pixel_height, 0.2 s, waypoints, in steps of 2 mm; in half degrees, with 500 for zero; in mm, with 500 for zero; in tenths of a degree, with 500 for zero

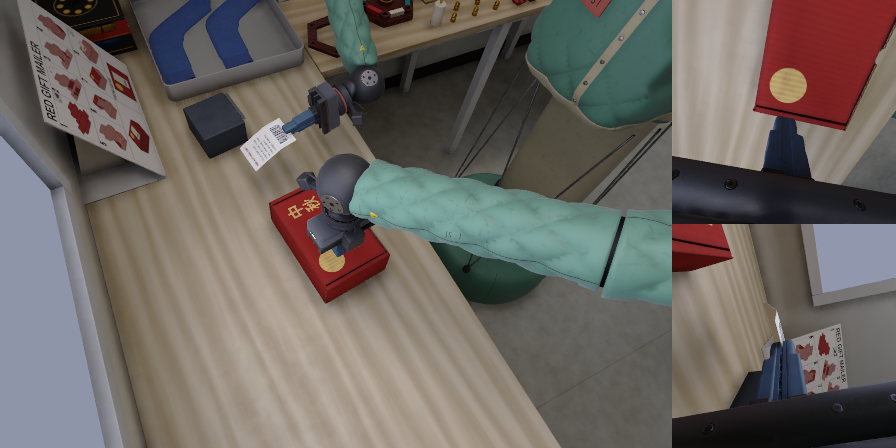R -67 766 671, -83 14 -54, -12 -99 -7, 0. L 42 742 367, 1 100 -1, 84 0 54, 0. Base. Camera 1694, 4 87 49, 100 -5 0

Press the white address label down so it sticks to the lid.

R304146464500500500499 L336244474
